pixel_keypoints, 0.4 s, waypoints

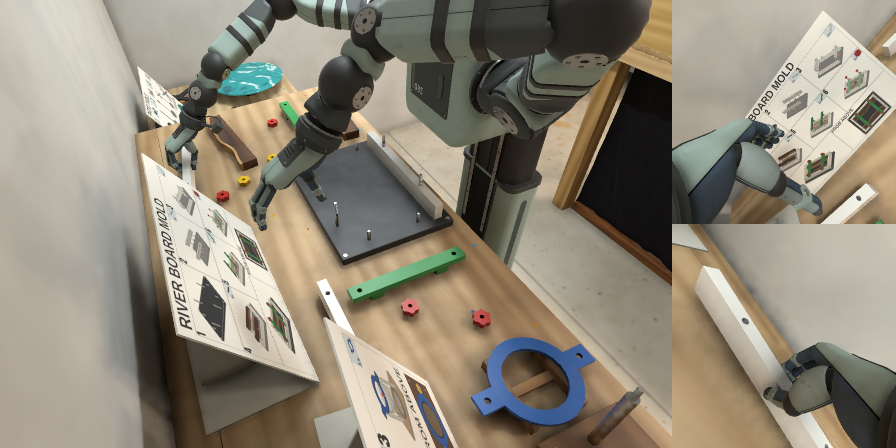R -392 -148 1116, 6 73 69, -88 36 -30, 14, tips 15 25 104, 17 53 106, 3 51 105, -10 48 103. L -69 -28 646, 7 72 69, 92 -31 23, 81, tips 13 10 103, 18 -89 104, 3 -89 105, -11 -90 102. Base. Camera 681, -7 -72 -69

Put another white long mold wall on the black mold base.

R358328469376390470367394473t499525490i500484494m501494497r500496498 L442371500 B500500500
